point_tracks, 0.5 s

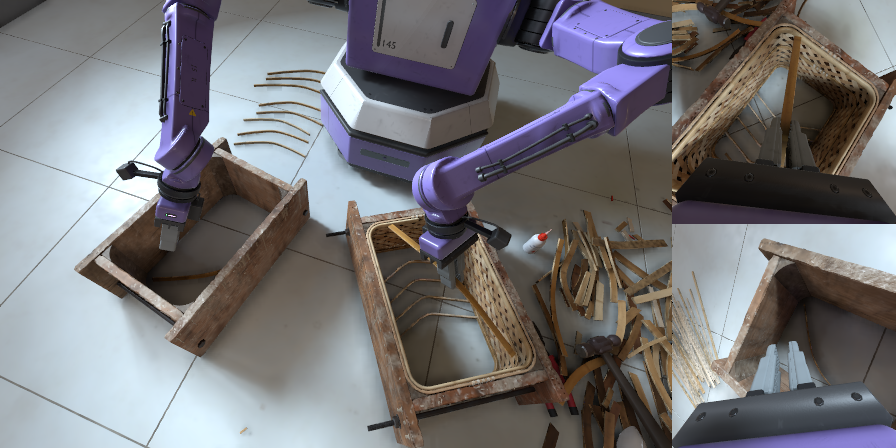R -337 33 663, -40 73 55, -15 -65 75, 16. L 223 103 628, 27 78 56, -79 51 -33, 13. Camera 792, 2 -52 -86
0: (176.8, 192.9, 0.597)
1: (166.7, 245.4, 0.649)
2: (170.8, 233.2, 0.676)
10: (446.4, 228.1, 0.561)
11: (445.4, 281.3, 0.623)
12: (456.9, 271.7, 0.634)

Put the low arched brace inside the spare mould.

0: (201.5, 181.1, 0.557)
1: (197.3, 245.3, 0.598)
2: (200.8, 232.9, 0.632)
10: (443.4, 209.9, 0.519)
11: (427.1, 267.0, 0.586)
12: (436.4, 263.9, 0.592)
